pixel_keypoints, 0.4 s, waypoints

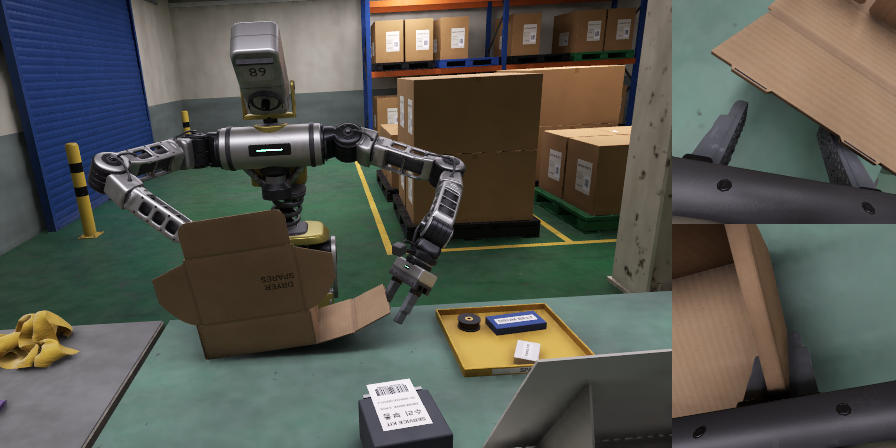R -284 250 1128, 15 99 1, -99 15 4, 9. L 127 200 1109, -50 87 0, -39 -23 89, 65. Base. Camera 587, -5 -95 -30

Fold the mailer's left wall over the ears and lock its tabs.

R374585504383662502375662501 L556544497518601491545627501 B500500500
